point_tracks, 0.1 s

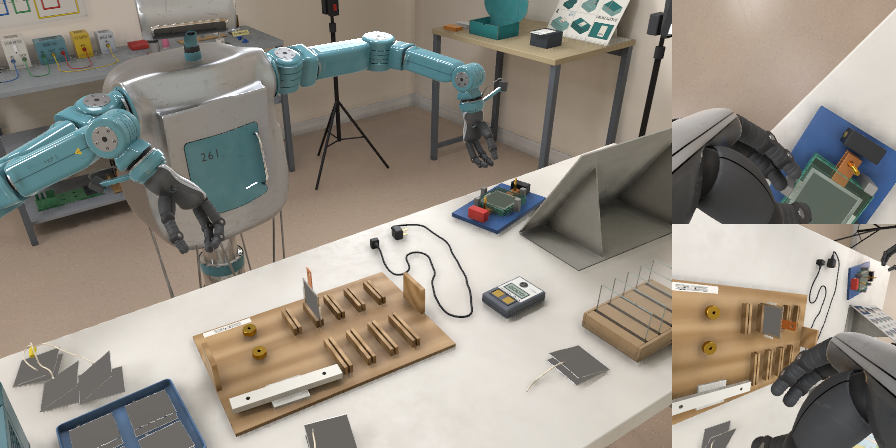R -232 34 995, 34 91 -23, 65 -5 76, 40, tips 15 20 124, 24 75 125, 6 75 125. L 411 -173 1586, 42 86 -29, 25 -41 -87, 22, tips 15 -29 124, 24 -65 126, 6 -66 125. Base. Camera 785, -6 -86 -50
0: (176.4, 178.9, 1.023)
1: (180.9, 244.6, 0.972)
2: (210.8, 241.9, 1.018)
3: (0.015, 0.020, 0.124)
4: (0.024, 0.075, 0.125)
5: (0.006, 0.075, 0.125)
10: (467.9, 121.2, 1.621)
11: (493.3, 153.8, 1.568)
12: (485.8, 161.8, 1.605)
13: (0.015, -0.029, 0.124)
14: (0.024, -0.065, 0.126)
15: (0.006, -0.066, 0.125)
base: (0.000, 0.000, 0.000)

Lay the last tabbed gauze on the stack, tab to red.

0: (176.6, 179.0, 1.022)
1: (181.1, 244.7, 0.972)
2: (210.9, 242.1, 1.017)
4: (0.024, 0.074, 0.125)
5: (0.006, 0.074, 0.125)
10: (467.9, 120.3, 1.620)
11: (493.4, 152.8, 1.567)
12: (485.9, 160.9, 1.603)
